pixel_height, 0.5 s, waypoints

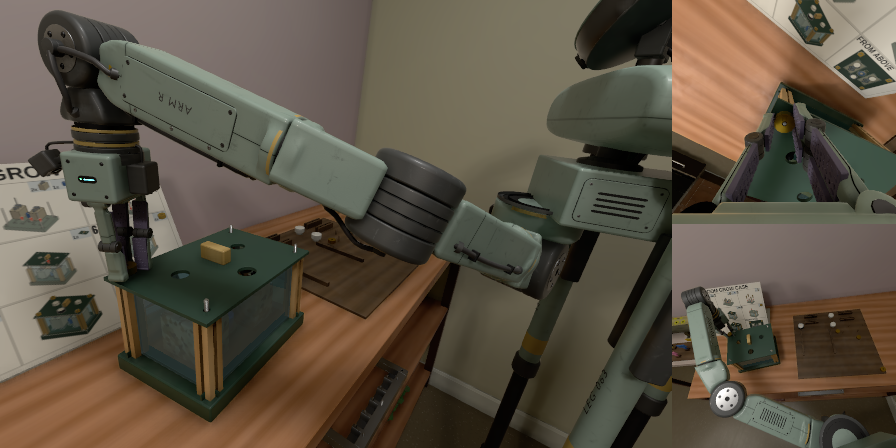R -258 218 374, 1 100 0, -3 0 100, 22. Base. Camera 395, 4 34 94, 99 -11 0

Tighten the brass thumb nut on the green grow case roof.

R123261177502619501494 B500500500
